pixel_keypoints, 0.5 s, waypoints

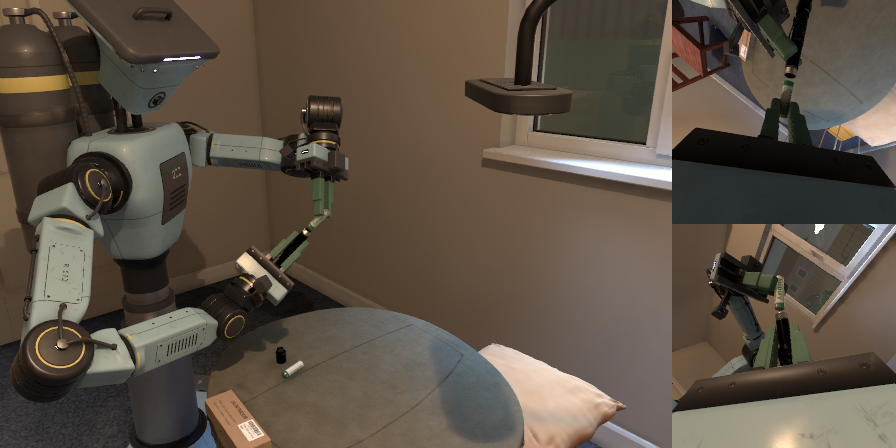R -77 37 1099, 64 -65 40, 74 67 -8, 17. L -27 -26 1081, -1 97 -22, 61 18 77, 13. Camera 610, -3 -95 -32

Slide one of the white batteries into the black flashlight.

R419588500457520499465531501 L483398503486485498479483507
